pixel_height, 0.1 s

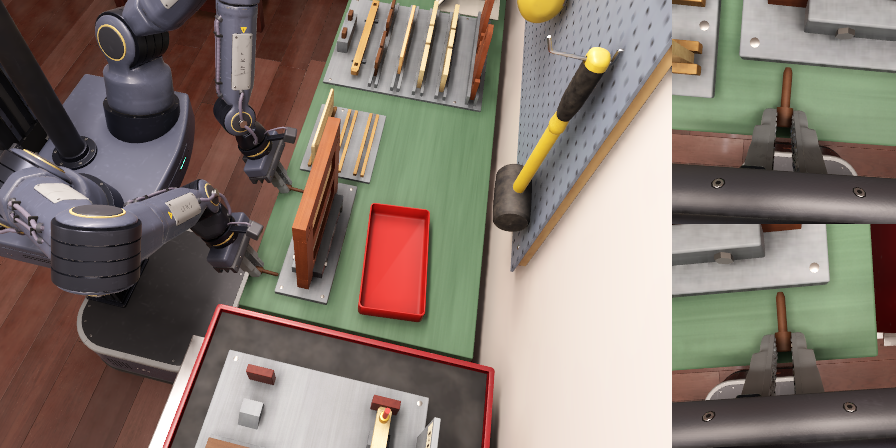R -142 956 493, 40 91 -9, -22 0 -97, 12. L -93 955 706, 39 91 -9, -23 0 -97, 12. Base. Camera 972, 2 85 53, 100 -3 0

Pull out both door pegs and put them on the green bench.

R254266015500500500516 L284184016500500500516 B500500500
